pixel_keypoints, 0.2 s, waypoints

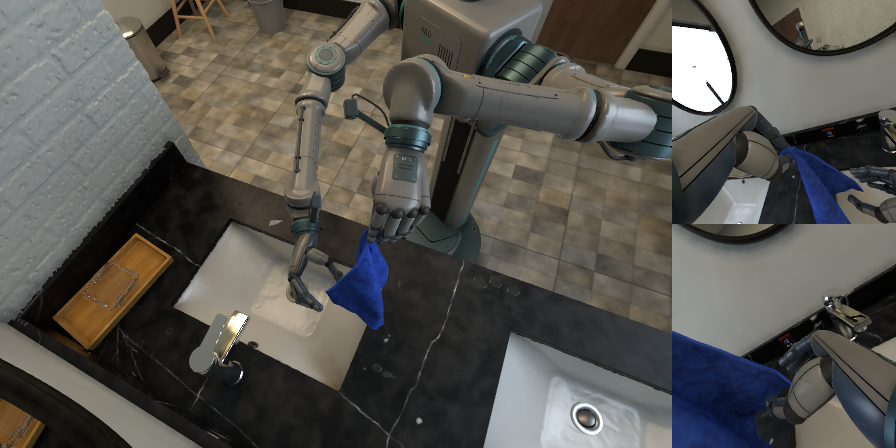R -15 142 722, 68 72 -13, -72 63 -28, 46, tips 15 17 122, 21 78 123, 4 78 123, -13 79 119, -27 78 107. L 60 17 552, -18 73 66, 4 -67 74, 0, tips 15 -40 123, 20 -53 120, 4 -48 123, -12 -47 120, -28 -50 106. Camera 1643, -9 -50 -86

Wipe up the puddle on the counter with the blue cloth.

R452539500504585501479623499t500500500i500500500m500500500r500500500l500500500 L560418500t506460474i500520491m502512493r500500500l500500500
